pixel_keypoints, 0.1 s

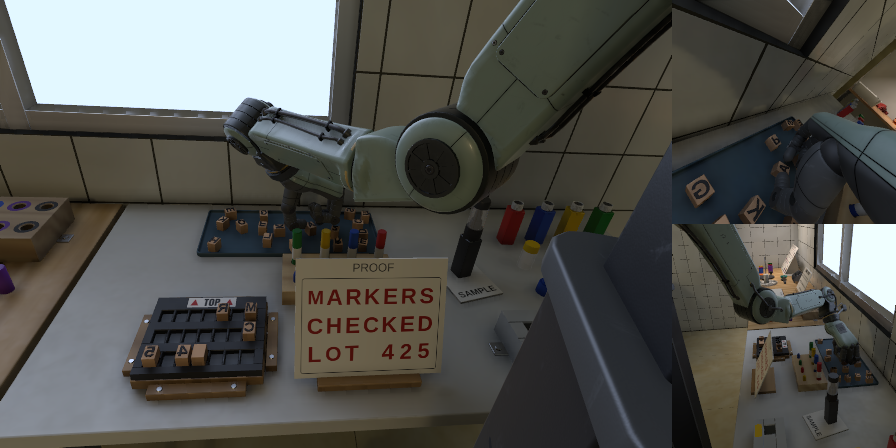R -49 7 822, -7 84 54, 87 -21 45, 9, tips 22 36 129, 23 76 131, 8 52 85, -13 48 76. Base. Camera 470, 8 -84 -54

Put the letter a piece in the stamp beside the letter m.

R478420496468503495482498498t500500500i500500500m500500502r500500503 B500500500
